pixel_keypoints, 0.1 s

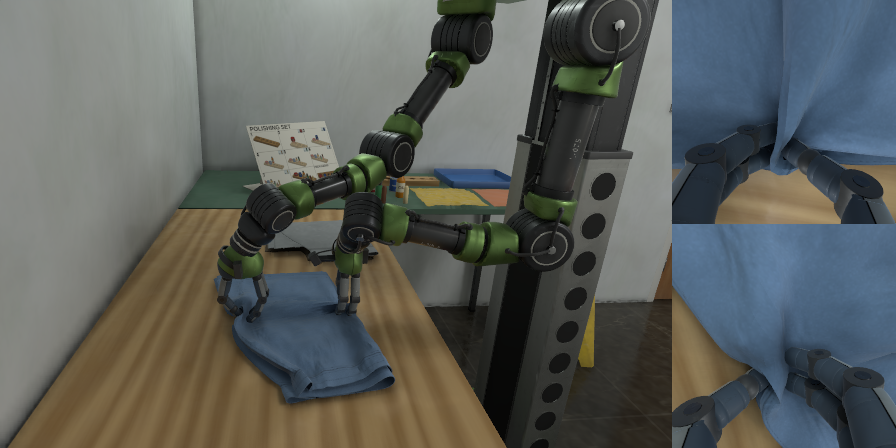R -185 185 930, 4 94 34, 100 -6 5, 6, tips 0 -15 146, 12 9 147, -12 6 147. L 15 177 973, -9 95 31, -21 -32 92, 2, tips 0 6 145, 12 -10 147, -12 -16 146. Base. Camera 1312, 4 -94 -33

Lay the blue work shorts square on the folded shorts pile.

R404554501407632502416631502t500525487i500480491m500481490 L511545501505618498507623504t500476486i500523489m500519493 B500500500
